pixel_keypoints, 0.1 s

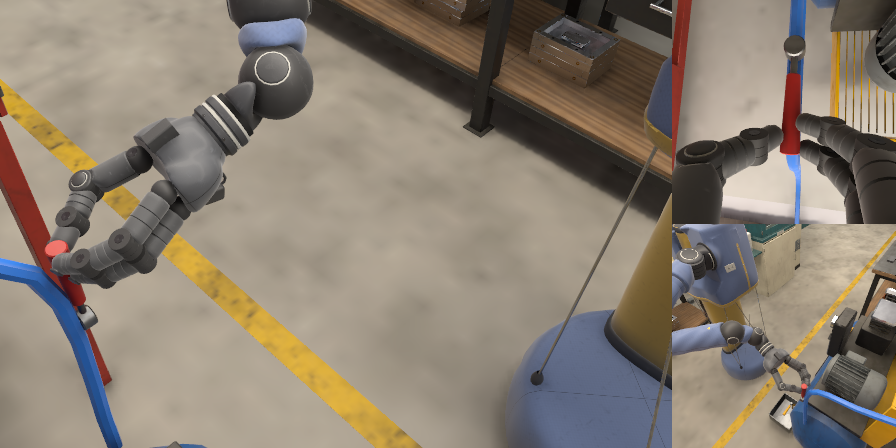R -262 23 722, -76 64 -11, 58 60 -55, 13, tips 0 -12 174, 15 21 177, -15 26 179. Camera 1649, 0 -67 -74

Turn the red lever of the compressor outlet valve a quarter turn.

R329418498226514500240549497t500496500i500502499m500501499
